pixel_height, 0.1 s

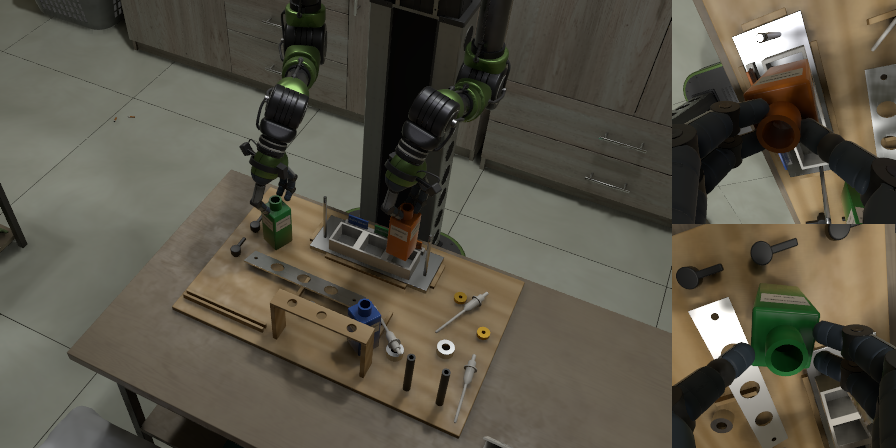R -121 1155 1147, 5 100 6, 62 -8 78, 40, tips 0 -29 145, 12 28 147, -12 28 147. L 156 1088 1058, 8 100 5, -77 9 -63, 17, tips 0 17 143, 12 -18 146, -12 -17 146. Base. Camera 1298, 1 73 68, 100 -1 0

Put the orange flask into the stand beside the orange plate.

R274200143500500500499t500500500i500501500m500500500 L405212197500499501485t500480491i500521492m500520492 B500500500
